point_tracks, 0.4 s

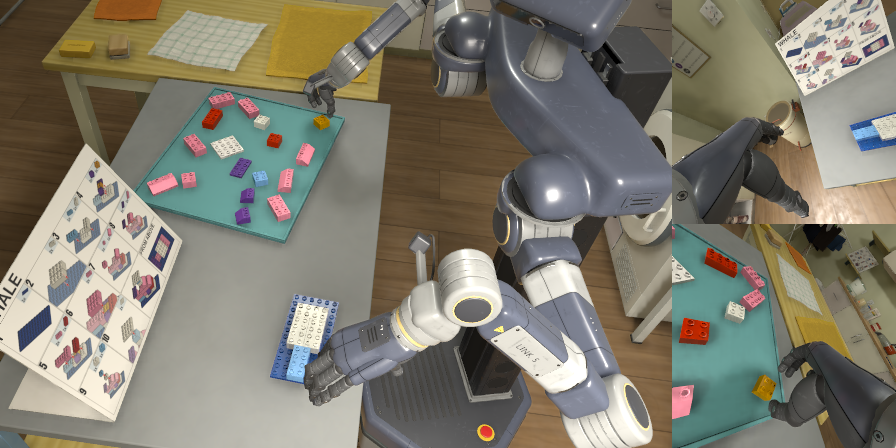R -34 -306 1575, 7 60 80, -60 -61 51, 42, tips 15 18 124, 24 75 125, 7 75 125, -10 40 66, -22 39 60. L 27 207 830, -5 67 74, 99 -7 12, 96, tips 15 12 123, 21 -106 124, 4 -106 125, -13 -107 122, -28 -104 102. Base. Camera 1034, 5 -67 -74
0: (317.8, 70.2, 1.479)
1: (329.1, 112.9, 1.559)
2: (315.0, 100.8, 1.591)
3: (0.015, 0.018, 0.124)
4: (0.024, 0.075, 0.125)
5: (0.007, 0.075, 0.125)
6: (-0.010, 0.040, 0.066)
7: (-0.022, 0.039, 0.060)
10: (361.2, 325.6, 0.740)
11: (395.3, 368.3, 0.837)
12: (312.7, 376.7, 0.822)
13: (0.015, 0.012, 0.123)
14: (0.021, -0.106, 0.124)
15: (0.004, -0.106, 0.125)
16: (-0.013, -0.107, 0.122)
17: (-0.028, -0.104, 0.102)
base: (0.000, 0.000, 0.000)

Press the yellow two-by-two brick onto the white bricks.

0: (317.7, 71.6, 1.482)
1: (328.9, 114.2, 1.562)
2: (315.0, 102.0, 1.594)
4: (0.024, 0.076, 0.125)
5: (0.006, 0.076, 0.125)
6: (-0.010, 0.041, 0.066)
7: (-0.021, 0.039, 0.060)
10: (361.3, 326.0, 0.740)
11: (395.4, 368.5, 0.837)
12: (312.9, 376.9, 0.823)
